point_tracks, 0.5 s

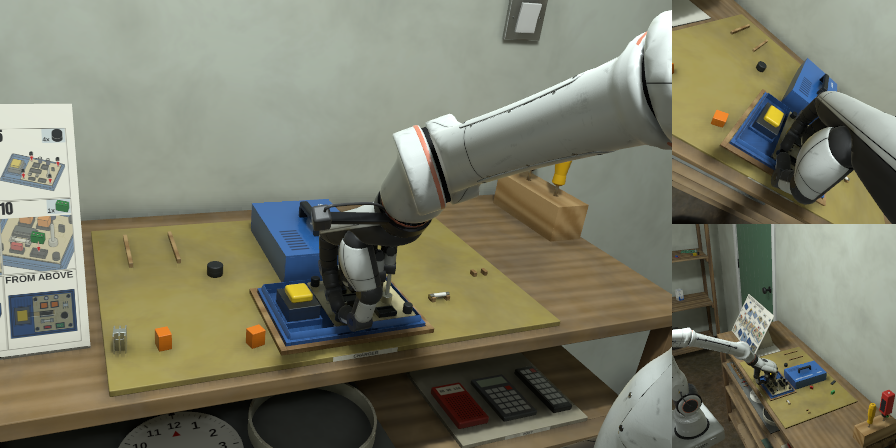R 10 123 856, -8 91 40, -36 -40 84, 0, tips 24 53 154, 26 79 156, 9 64 89, -15 61 80, -31 59 72. Base. Camera 1310, 9 -91 -41
0: (350.8, 234.1, 0.808)
1: (345.6, 320.8, 0.848)
2: (339.9, 312.8, 0.865)
3: (0.024, 0.053, 0.154)
4: (0.026, 0.079, 0.156)
5: (0.009, 0.064, 0.089)
6: (-0.015, 0.061, 0.080)
7: (-0.031, 0.059, 0.072)
base: (0.000, 0.000, 0.000)

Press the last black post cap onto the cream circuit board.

0: (350.0, 240.5, 0.810)
1: (344.8, 326.6, 0.850)
2: (339.2, 318.5, 0.867)
3: (0.026, 0.065, 0.149)
4: (0.028, 0.068, 0.151)
6: (-0.015, 0.062, 0.079)
7: (-0.030, 0.059, 0.073)
